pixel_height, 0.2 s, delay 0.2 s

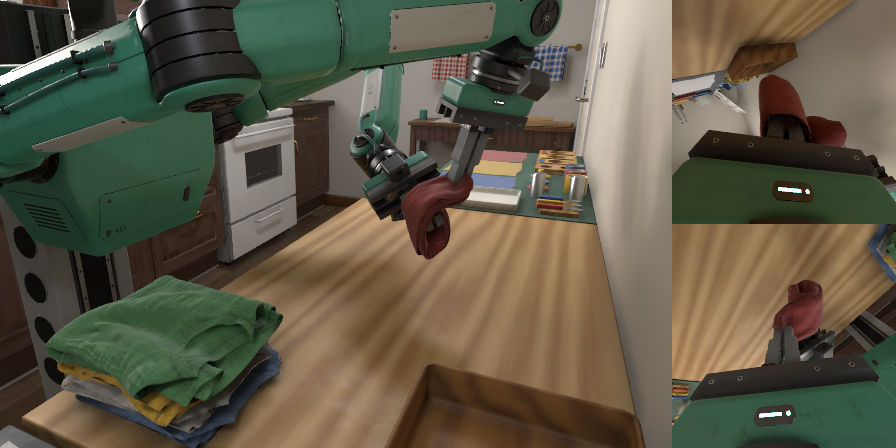R 172 137 632, -22 96 16, -93 -16 -34, 3. L 128 195 604, 29 27 -92, 88 -46 14, 4. Base. Camera 352, 0 32 95, 100 1 0

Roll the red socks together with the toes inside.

R458177209499499504497 L429217158503502492496 B500500500
